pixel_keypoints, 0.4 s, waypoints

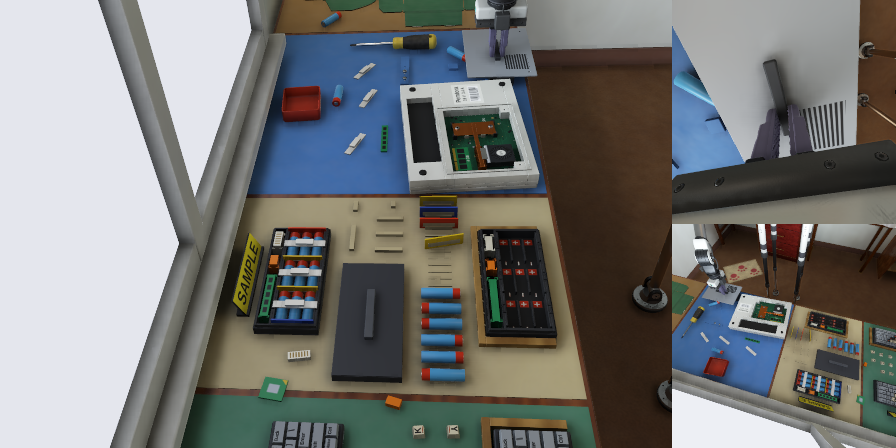R 378 -407 1649, 8 72 69, 99 -1 -10, 12. Base. Camera 1679, -8 -72 -69

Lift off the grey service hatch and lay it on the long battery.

R663169500649241500669240500
